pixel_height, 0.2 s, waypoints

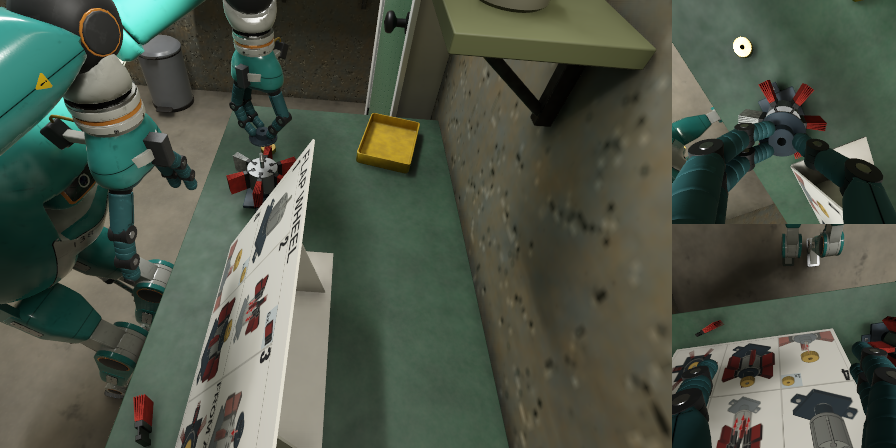R -196 372 306, 0 100 0, 13 0 99, 126, tips 0 -75 146, 12 74 147, -12 74 147. L -105 429 576, 1 100 -1, 87 -1 -50, 16, tips 0 17 145, 12 -17 146, -12 -17 146. Base. Camera 591, 5 77 64, 100 -6 0

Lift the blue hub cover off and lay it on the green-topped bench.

R158219219 L270121163500517500485t500487495i500510497m500511496
